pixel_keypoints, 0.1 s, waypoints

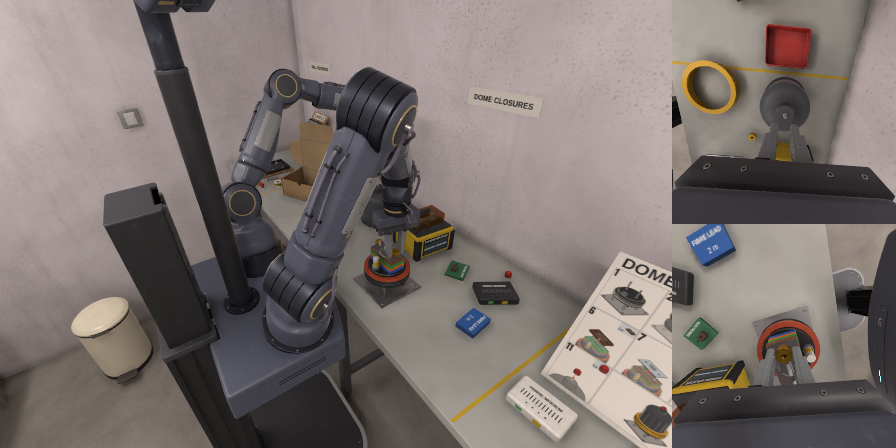R 157 68 875, 6 84 54, -94 23 -24, 23. L 151 -192 1166, 6 84 54, 86 -32 40, 16. Base. Camera 1548, -7 -84 -54

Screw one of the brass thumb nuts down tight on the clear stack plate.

R559479500561539488554535512 L541369501545416501537420500 B500500500
